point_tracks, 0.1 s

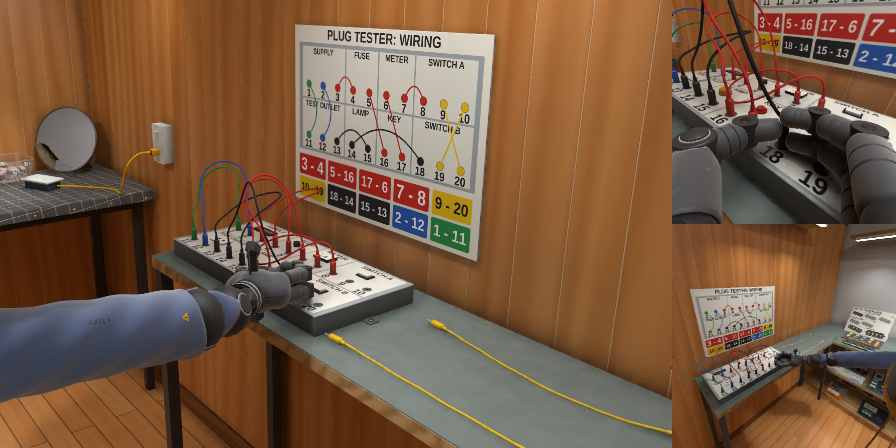R -96 91 1299, 27 -15 95, 96 6 -26, 0, tips 0 -13 160, 15 5 158, -15 13 162. Base. Camera 546, 1 -95 -30
0: (259.4, 287.8, 1.184)
1: (278.3, 272.0, 1.301)
2: (288.5, 272.8, 1.296)
3: (0.000, -0.013, 0.160)
4: (0.015, 0.005, 0.158)
5: (-0.015, 0.013, 0.162)
base: (0.000, 0.000, 0.000)

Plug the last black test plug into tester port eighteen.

0: (259.8, 286.5, 1.184)
1: (278.6, 270.9, 1.301)
2: (288.8, 271.7, 1.295)
3: (0.000, -0.001, 0.152)
4: (0.015, 0.001, 0.156)
5: (-0.015, 0.001, 0.155)
